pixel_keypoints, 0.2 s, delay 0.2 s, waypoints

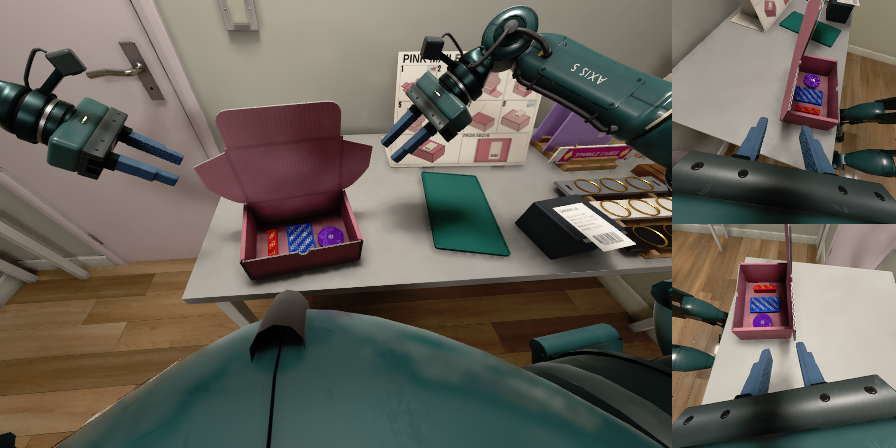R 110 -147 431, -65 56 52, -33 -82 47, 34. L -282 -97 384, 68 28 68, 24 79 -56, 45. Base. Head -10 49. Camera 420, 0 -65 -76

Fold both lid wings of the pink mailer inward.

R575332586527411555521386563 L293378605375447588378412580 B500500500 E503497
